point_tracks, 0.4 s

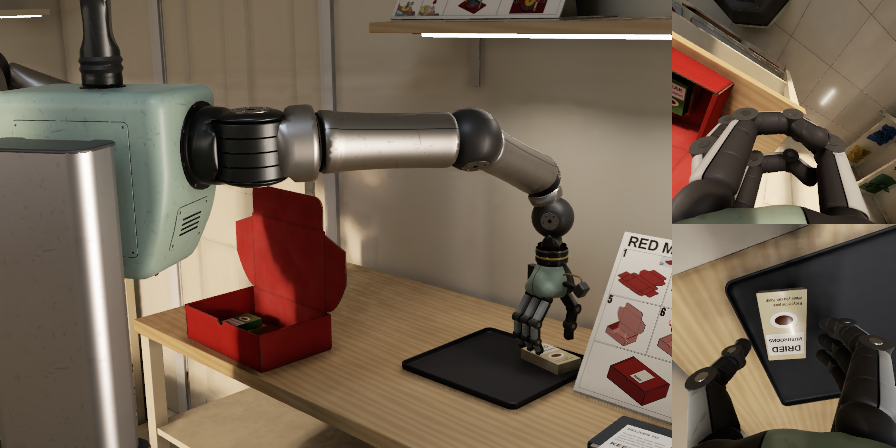R 405 214 1721, 3 97 23, -86 14 -49, 79, tips 0 -49 145, 23 47 146, 0 47 146, -23 47 146. L -425 89 1929, 2 97 24, -94 -6 34, 27, tips 0 -1 135, 23 20 91, 0 -46 146, -23 24 93. Base. Camera 685, -3 -97 -24
0: (550.3, 275.2, 1.694)
1: (567.8, 330.8, 1.745)
2: (529.2, 341.3, 1.697)
3: (0.000, -0.049, 0.145)
4: (0.023, 0.047, 0.146)
5: (0.000, 0.047, 0.146)
6: (-0.023, 0.047, 0.146)
10: (130.7, 210.0, 1.900)
11: (125.4, 264.1, 1.937)
12: (144.3, 265.9, 1.921)
13: (0.000, -0.001, 0.135)
14: (0.023, 0.020, 0.091)
15: (0.000, -0.046, 0.146)
16: (-0.023, 0.024, 0.093)
base: (0.000, 0.000, 0.000)

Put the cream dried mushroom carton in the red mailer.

0: (546.2, 286.1, 1.694)
1: (564.1, 341.1, 1.746)
2: (524.9, 352.2, 1.697)
3: (0.000, -0.050, 0.145)
4: (0.023, 0.048, 0.146)
5: (0.000, 0.048, 0.146)
10: (130.5, 210.2, 1.900)
11: (125.3, 264.3, 1.936)
12: (144.2, 266.1, 1.920)
13: (0.000, -0.002, 0.135)
14: (0.023, 0.020, 0.092)
15: (0.000, -0.045, 0.147)
16: (-0.023, 0.024, 0.092)
